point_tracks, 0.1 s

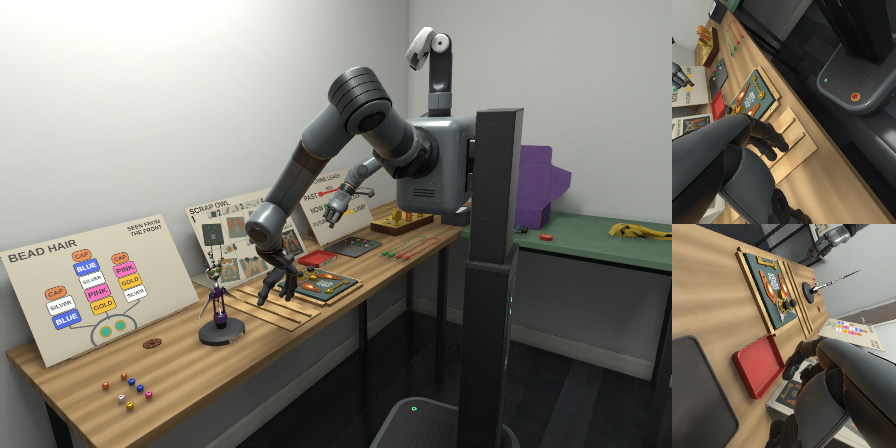R -14 2 1651, -35 82 45, -41 29 -86, 29, tips 17 15 108, 27 77 109, 6 44 74, -13 40 67. L -155 184 1047, -34 91 22, -52 1 -85, 75, tips 17 -1 123, 28 -92 125, 6 -92 125, -13 -40 67. Base. Camera 1378, -4 -96 -28
0: (342.4, 197.8, 1.597)
1: (333.9, 221.8, 1.672)
2: (328.8, 225.4, 1.630)
3: (0.017, 0.015, 0.108)
4: (0.027, 0.077, 0.109)
5: (0.006, 0.044, 0.074)
6: (-0.013, 0.040, 0.067)
10: (288.3, 253.3, 1.020)
11: (260.4, 299.3, 1.007)
12: (285.0, 293.2, 1.087)
13: (0.017, -0.001, 0.123)
14: (0.028, -0.092, 0.125)
15: (0.006, -0.092, 0.125)
16: (-0.013, -0.040, 0.067)
base: (0.000, 0.000, 0.000)

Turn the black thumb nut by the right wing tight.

done
